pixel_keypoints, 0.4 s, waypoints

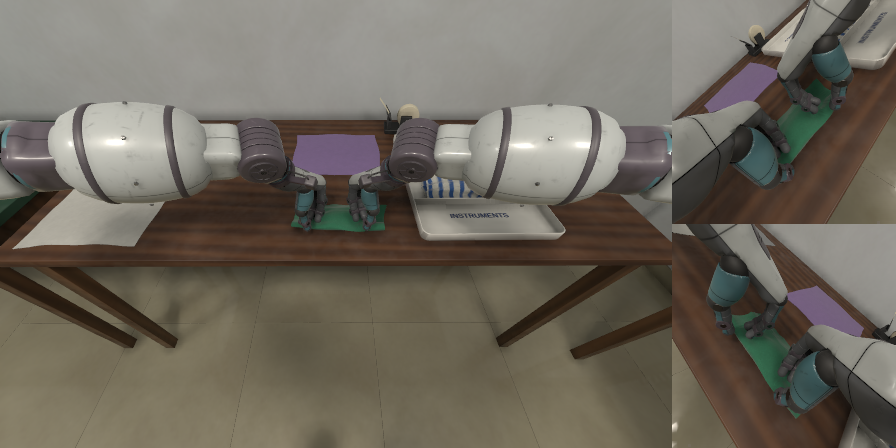R 69 -13 661, -1 78 62, -43 -56 71, 20, tips 21 38 153, 30 79 154, 6 78 155. L -63 -11 656, 0 78 62, -42 56 -71, 20, tips 21 -38 153, 30 -78 154, 6 -78 154. Base. Head 0 49. Camera 1322, 0 -66 -75

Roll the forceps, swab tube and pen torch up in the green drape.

R529427506529494510523484502t500499500i500500500m500500499 L471429503470499498479484506t500501500i500499500m500499500 B501500500 E500500
